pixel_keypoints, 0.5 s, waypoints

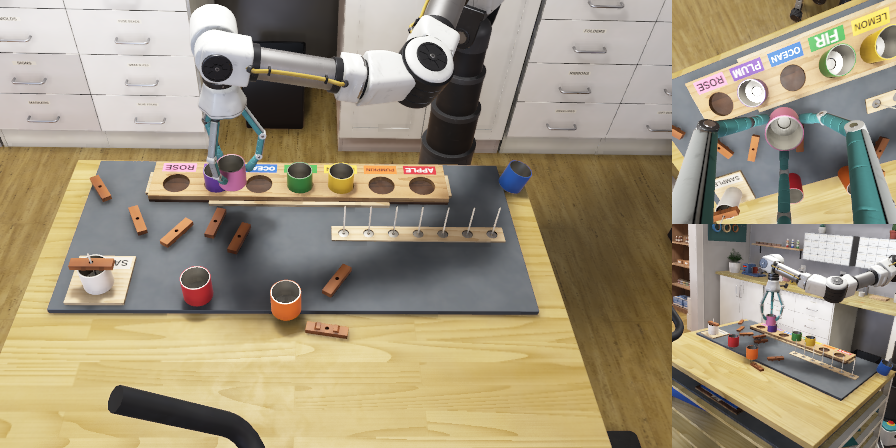R -206 -109 1236, -3 69 73, 67 55 -50, 51, tips 0 -32 199, 28 16 200, -28 16 199. Base. Camera 1818, 3 -69 -72

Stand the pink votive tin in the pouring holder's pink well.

R330322541332384534347405541t500504500i496497500m504497500 B500500500
